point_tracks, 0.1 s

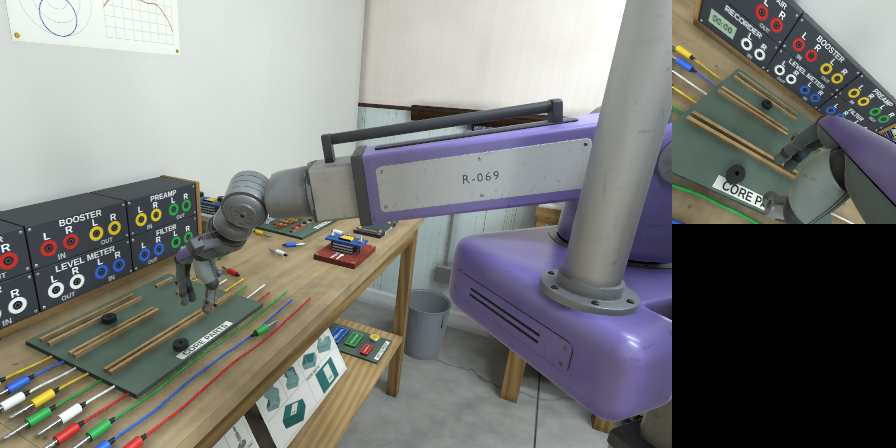R -239 132 747, -5 95 32, -82 -22 53, 32, tips 16 24 122, 24 71 123, 6 72 123, -9 32 78, -18 32 71. Base. Camera 466, 5 -95 -32
0: (192.6, 234.4, 0.709)
1: (206.4, 304.7, 0.733)
2: (186.5, 295.0, 0.761)
3: (0.016, 0.024, 0.122)
4: (0.024, 0.071, 0.123)
5: (0.006, 0.072, 0.123)
6: (-0.009, 0.032, 0.078)
7: (-0.018, 0.032, 0.071)
base: (0.000, 0.000, 0.000)

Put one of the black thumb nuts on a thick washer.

0: (177.6, 253.6, 0.694)
1: (194.0, 323.8, 0.721)
2: (170.8, 315.0, 0.743)
3: (0.015, 0.024, 0.122)
6: (-0.009, 0.031, 0.077)
7: (-0.018, 0.033, 0.071)
